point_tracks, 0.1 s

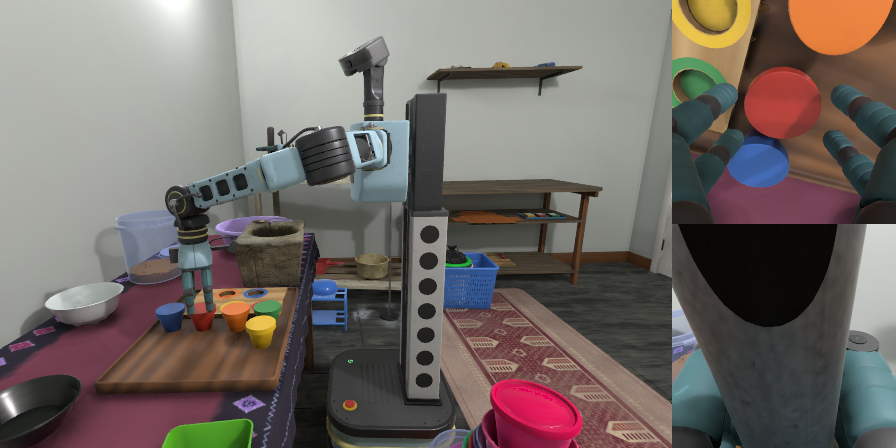R -333 -292 1430, -96 12 -24, -26 -21 94, 0, tips 19 12 115, 19 -17 84, -19 -20 80, -19 10 103. L -297 166 752, 2 98 22, 35 20 -91, 60, tips 18 38 131, 19 -38 131, -19 -38 131, -19 38 131. Base. Camera 1106, -2 -97 -22
0: (283.8, 150.8, 1.458)
1: (255.1, 153.0, 1.420)
2: (254.9, 152.9, 1.439)
3: (0.019, 0.012, 0.115)
4: (0.019, -0.017, 0.084)
5: (-0.019, -0.020, 0.080)
6: (-0.019, 0.010, 0.103)
10: (193.5, 246.0, 0.726)
11: (199.3, 306.3, 0.716)
12: (199.7, 291.6, 0.789)
13: (0.018, 0.038, 0.131)
14: (0.019, -0.038, 0.131)
15: (-0.019, -0.038, 0.131)
16: (-0.019, 0.038, 0.131)
base: (0.000, 0.000, 0.000)

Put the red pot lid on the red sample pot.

0: (283.8, 149.6, 1.456)
1: (255.2, 152.5, 1.419)
2: (255.0, 152.4, 1.437)
3: (0.019, 0.025, 0.104)
4: (0.019, -0.021, 0.085)
5: (-0.019, -0.023, 0.084)
6: (-0.019, 0.018, 0.092)
10: (193.4, 241.9, 0.724)
11: (199.2, 302.3, 0.714)
12: (199.6, 287.9, 0.787)
